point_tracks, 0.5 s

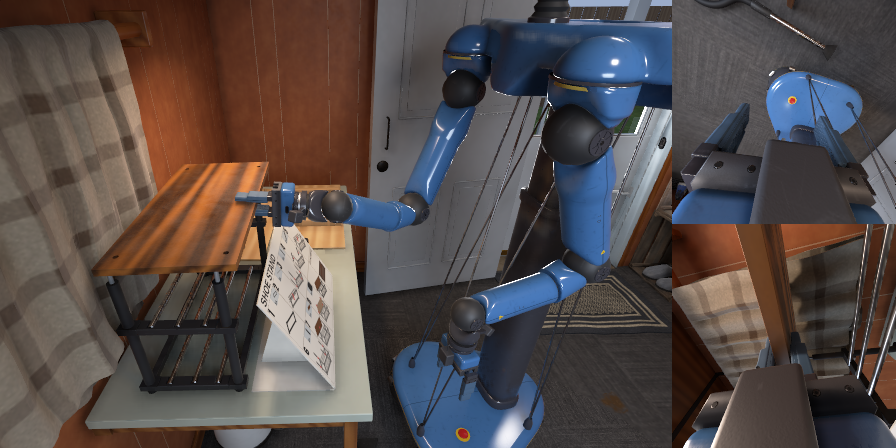R -220 -49 879, -100 -4 -5, -6 87 50, 21. L 303 399 976, 1 86 50, -29 -48 83, 94. Base. Camera 1549, -1 -86 -50
0: (292.3, 204.1, 0.886)
1: (240.0, 194.0, 0.869)
2: (241.1, 209.7, 0.890)
10: (459.5, 344.7, 0.916)
11: (440.8, 360.1, 1.023)
12: (465.0, 396.2, 0.929)
base: (0.000, 0.000, 0.000)

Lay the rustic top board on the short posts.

0: (289.4, 206.9, 0.887)
1: (237.7, 198.4, 0.874)
2: (237.8, 206.1, 0.884)
10: (460.0, 344.4, 0.916)
11: (441.2, 359.9, 1.023)
12: (465.4, 396.0, 0.929)
